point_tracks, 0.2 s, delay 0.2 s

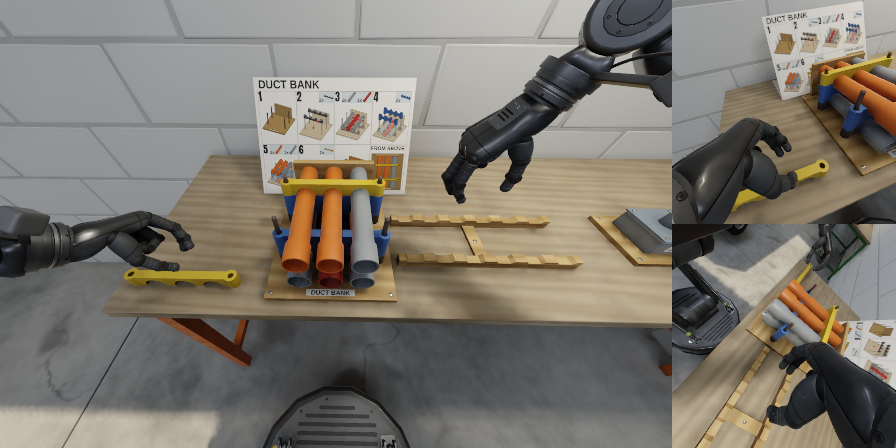R 248 -59 380, 27 63 73, -96 17 22, 56, tips 15 11 125, 24 82 125, 6 82 125, -10 40 66, -22 39 60. L -291 57 412, 49 58 65, -2 75 -66, 30, tips 15 -24 124, 24 -69 126, 6 -69 126, -10 -40 66, -21 -39 60. Base. Head 1 39. Camera 451, 0 -66 -75
0: (500.0, 120.4, 0.292)
1: (506.5, 183.8, 0.372)
2: (457.2, 192.9, 0.388)
3: (0.015, 0.011, 0.125)
4: (0.024, 0.082, 0.125)
5: (0.006, 0.082, 0.125)
6: (-0.010, 0.040, 0.066)
7: (-0.022, 0.039, 0.060)
10: (100.8, 214.3, 0.334)
11: (170.1, 265.7, 0.396)
12: (183.2, 242.9, 0.429)
13: (0.015, -0.024, 0.124)
14: (0.024, -0.069, 0.126)
15: (0.006, -0.069, 0.126)
16: (-0.010, -0.040, 0.066)
17: (-0.021, -0.039, 0.060)
base: (0.000, 0.000, 0.000)
head: (0.015, 0.675)

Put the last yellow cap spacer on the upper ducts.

0: (499.9, 121.0, 0.293)
1: (506.6, 184.2, 0.372)
2: (457.3, 193.3, 0.389)
4: (0.024, 0.083, 0.125)
7: (-0.021, 0.039, 0.060)
10: (111.0, 226.7, 0.353)
11: (175.6, 274.1, 0.414)
12: (187.8, 251.5, 0.447)
15: (0.006, -0.070, 0.125)
head: (0.013, 0.673)
